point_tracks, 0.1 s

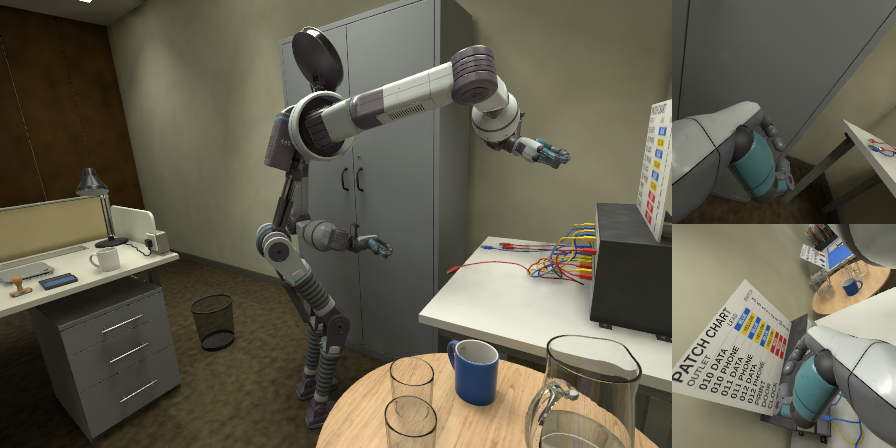R 758 -213 1077, 88 35 -31, -45 48 -75, 7, tips 24 39 133, 26 78 135, 9 54 93. L 244 131 1449, 85 49 -17, -32 24 -92, 5, tips 24 -40 133, 26 -77 135, 8 -54 93. Base. Camera 1251, -7 -97 -24
0: (528.6, 147.2, 1.115)
1: (567.7, 156.0, 1.087)
2: (568.3, 158.7, 1.067)
3: (0.024, 0.039, 0.133)
4: (0.026, 0.078, 0.135)
5: (0.009, 0.054, 0.093)
10: (366.9, 239.1, 1.469)
11: (390.3, 253.8, 1.437)
12: (391.2, 251.9, 1.460)
13: (0.024, -0.040, 0.133)
14: (0.026, -0.077, 0.135)
15: (0.008, -0.054, 0.093)
base: (0.000, 0.000, 0.000)

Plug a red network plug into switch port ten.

0: (525.9, 149.5, 1.140)
1: (564.4, 157.4, 1.112)
2: (564.3, 161.2, 1.094)
5: (0.009, 0.054, 0.092)
14: (0.026, -0.077, 0.136)
15: (0.008, -0.054, 0.092)
